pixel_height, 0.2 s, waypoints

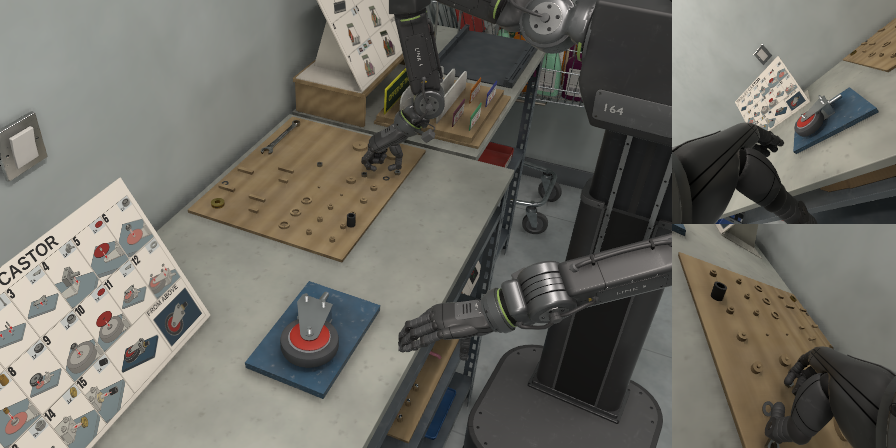R 106 907 1383, 0 100 0, -100 0 -2, 14, tips 14 20 90, 14 58 91, 5 37 62, -8 33 56, -18 33 50. L 152 821 761, -29 96 3, 95 29 -11, 81, tips 13 10 103, 18 -89 104, 3 -90 105, -11 -90 102, -24 -88 86. Base. Camera 938, 0 61 79, 100 0 0

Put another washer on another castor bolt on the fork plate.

R385177011500514500501t500500500i500500500m500500500r500500499l500500500 L434345117 B500500500
